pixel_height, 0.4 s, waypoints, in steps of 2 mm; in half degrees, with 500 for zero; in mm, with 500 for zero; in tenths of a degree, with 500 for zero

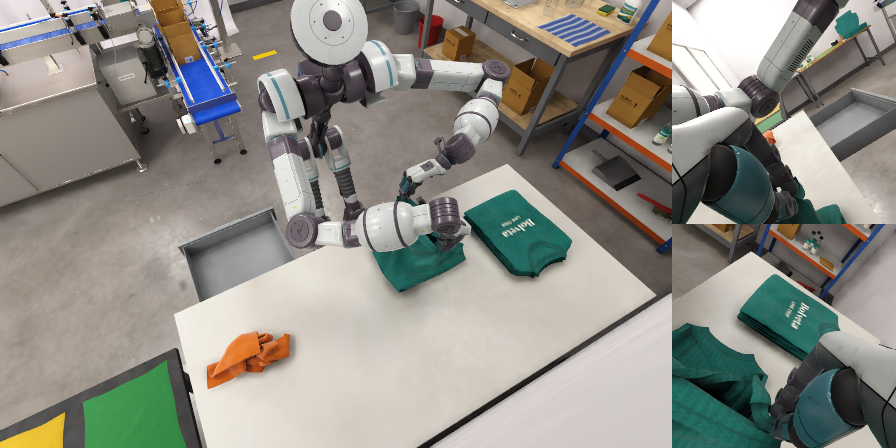R 318 1063 668, -17 98 -8, 88 18 43, 0, tips 23 49 154, 31 67 155, 11 64 156. L 211 1063 898, -33 93 -16, 83 37 42, 0, tips 21 -48 154, 30 -65 155, 7 -61 153. Base. Camera 2094, -4 81 59, 100 5 0

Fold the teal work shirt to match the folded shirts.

R451246494497500505500t504539481i498473487m496485491 L413197494496500508501t505463483i498524488m500509495 B500500500
